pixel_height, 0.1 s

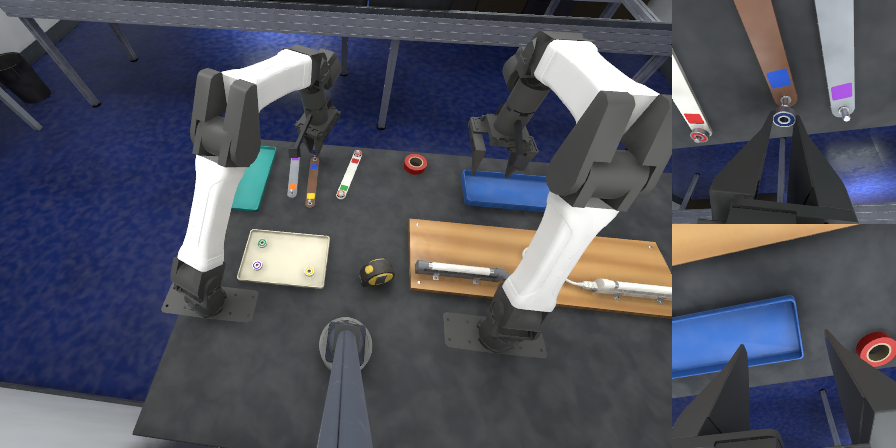R 358 512 451, -2 100 -2, -100 -2 10, 75. L -61 586 594, 8 98 18, -87 -2 49, 21. Camera 630, 0 85 52, 100 0 0

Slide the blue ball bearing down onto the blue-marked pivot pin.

R490171118 L312150044503500498490
